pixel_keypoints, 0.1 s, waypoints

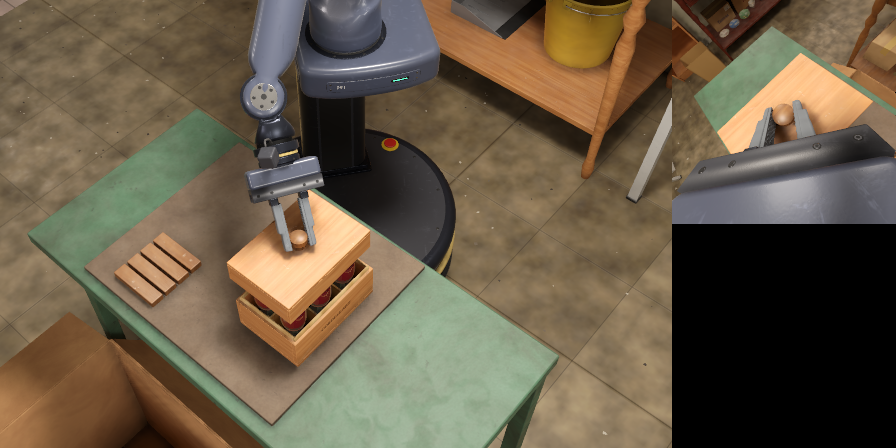R -57 25 1333, 23 97 12, -95 25 -17, 27. Base. Camera 1260, -2 -61 -79

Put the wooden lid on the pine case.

R445421499471532497459537501 B500499500
